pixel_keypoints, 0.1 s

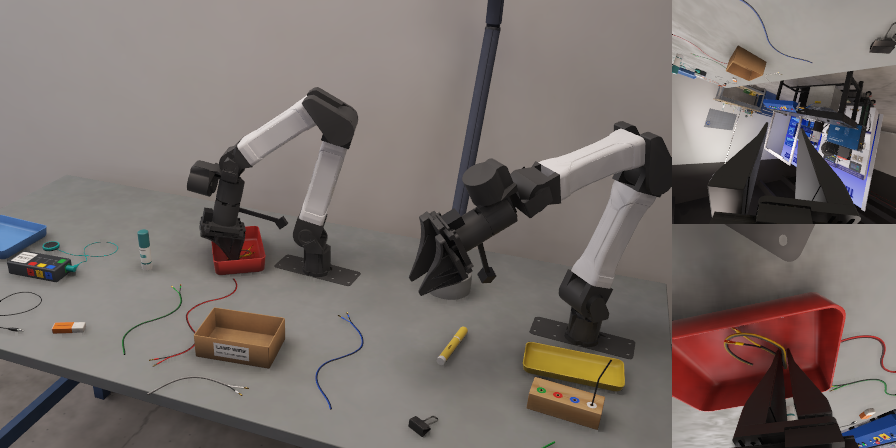R -238 82 1653, -24 91 34, 23 40 -89, 9. L 147 103 1217, -85 52 2, 29 50 -82, 40. Camera 830, 1 -90 -45

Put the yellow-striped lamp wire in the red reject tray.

R409481500399545502400555498
